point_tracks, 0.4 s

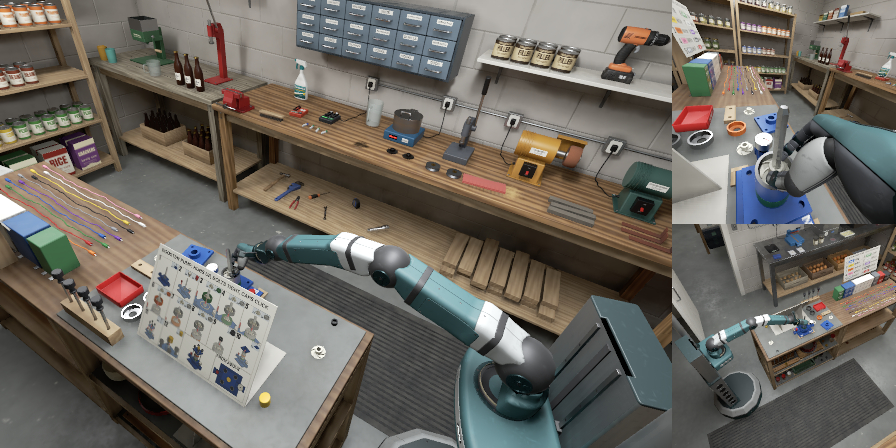R -339 150 1173, -59 74 33, -36 -60 71, 10, tips 16 30 124, 16 64 126, 6 45 63. Base. Camera 1008, 9 -79 -61
0: (250.1, 242.2, 1.133)
1: (232.1, 272.0, 1.162)
2: (230.7, 265.6, 1.183)
3: (0.016, 0.030, 0.124)
4: (0.016, 0.064, 0.126)
5: (0.006, 0.045, 0.063)
base: (0.000, 0.000, 0.000)

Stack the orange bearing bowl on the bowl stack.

0: (249.9, 240.3, 1.128)
1: (232.0, 270.6, 1.156)
2: (230.4, 263.5, 1.180)
3: (0.016, 0.028, 0.124)
4: (0.015, 0.066, 0.125)
5: (0.006, 0.046, 0.067)
